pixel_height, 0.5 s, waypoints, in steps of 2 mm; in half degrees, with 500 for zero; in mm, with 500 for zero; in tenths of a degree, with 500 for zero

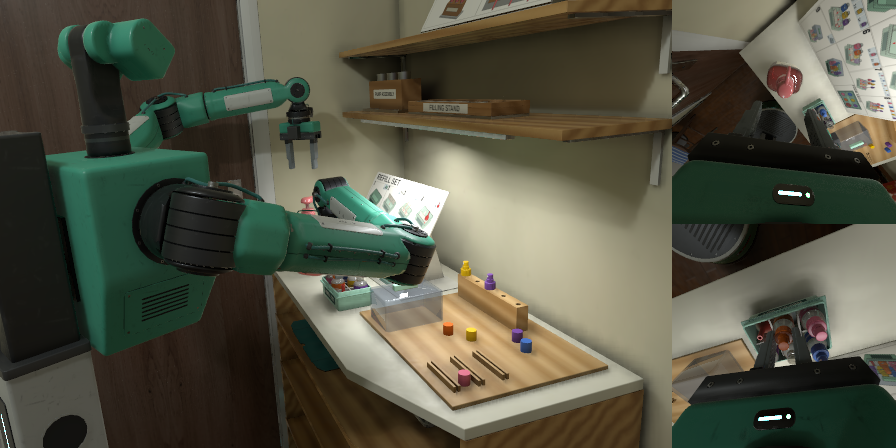R -25 465 1321, 1 100 0, -18 0 98, 24. L -109 218 1558, 1 100 0, 90 -1 -44, 64. Base. Camera 1347, -2 25 97, 100 6 0

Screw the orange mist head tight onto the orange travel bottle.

R337272439500607500515 L302164564500500501500 B500500501
